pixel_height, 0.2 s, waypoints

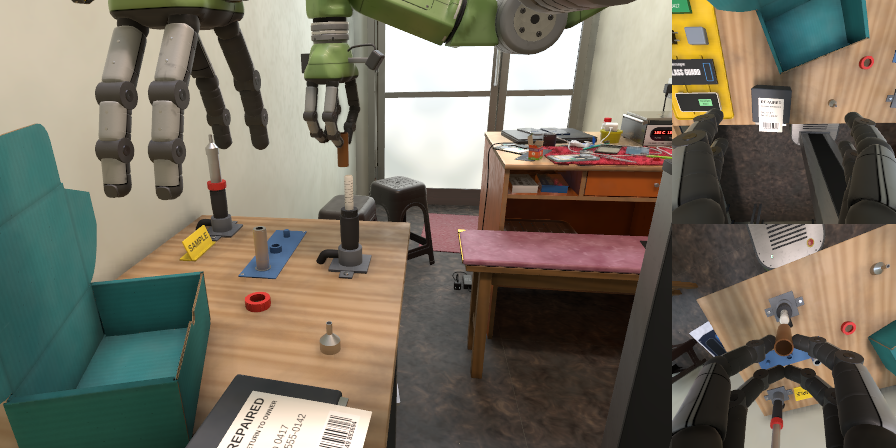R -9 141 777, 0 100 0, -47 0 -88, 13, tips 18 -14 146, 18 15 146, -18 6 142, -18 -6 142. L -107 71 350, 0 100 0, 23 0 97, 126, tips 18 74 147, 18 -74 147, -18 -74 147, -18 74 147. Base. Camera 374, -1 36 93, 100 3 0

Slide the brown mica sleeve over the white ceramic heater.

R334137232500500500487t500512495i500483493m500491496r500508497 L200151303 B500500500
